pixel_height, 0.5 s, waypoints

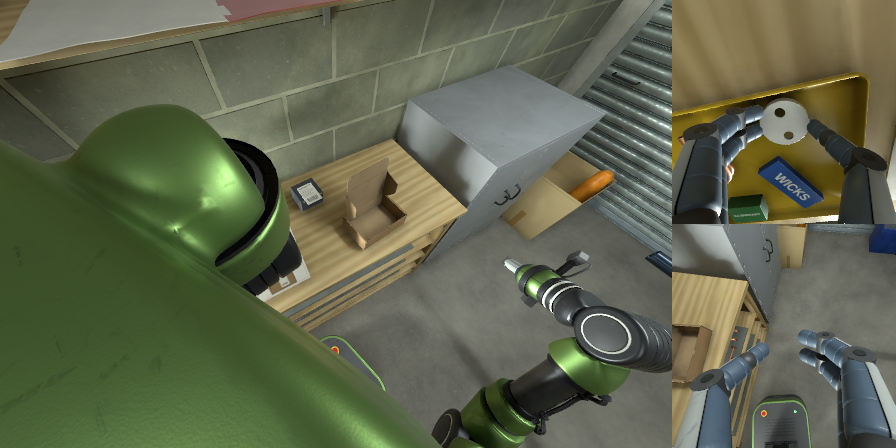R 440 520 191, 46 77 45, 70 -1 -72, 32, tips 0 -25 145, 12 24 146, -12 24 147. L -458 907 507, 0 100 2, 19 2 -98, 47, tips 0 34 145, 12 -30 146, -12 -30 146. Base. Head 46 57. Camera 930, 0 84 54, 100 0 0

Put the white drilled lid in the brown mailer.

R527275410500500500501t500500500i500500500m500500500 L229234045499501499485t500483496i500513497m500513497 B500500500 E499500
